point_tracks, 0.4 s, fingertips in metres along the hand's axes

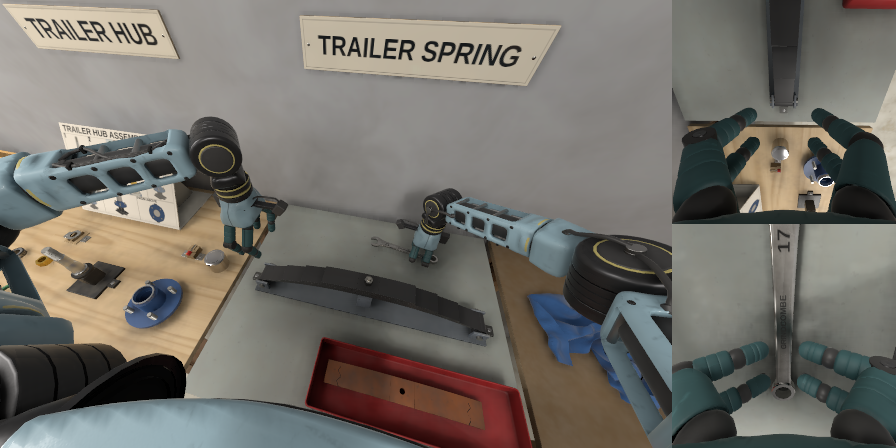R 259 96 711, 0 65 76, 38 -70 60, 25, tips 19 -21 109, 19 21 109, -19 21 109, -19 -21 109. L -175 31 497, 0 65 76, -23 74 -63, 56, tips 19 36 131, 19 -36 131, -19 -36 131, -19 36 131. Base. Camera 608, 0 -65 -76
0: (428.5, 229.6, 0.620)
1: (415.3, 259.1, 0.697)
2: (417.7, 247.9, 0.724)
3 thumb: (0.019, -0.021, 0.109)
4 index: (0.019, 0.021, 0.109)
5 middle: (-0.019, 0.021, 0.109)
6 ring: (-0.019, -0.021, 0.109)
10: (237.9, 197.0, 0.405)
11: (247.6, 251.0, 0.473)
12: (263.3, 224.3, 0.520)
13 thumb: (0.019, 0.036, 0.131)
14 index: (0.019, -0.036, 0.131)
15 middle: (-0.019, -0.036, 0.131)
16 ring: (-0.019, 0.036, 0.131)
base: (0.000, 0.000, 0.000)

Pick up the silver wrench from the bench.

0: (427.2, 232.1, 0.628)
1: (414.3, 261.0, 0.705)
2: (416.7, 249.8, 0.733)
10: (238.1, 197.0, 0.405)
11: (247.6, 251.2, 0.472)
12: (263.5, 224.1, 0.521)
13 thumb: (0.019, 0.037, 0.131)
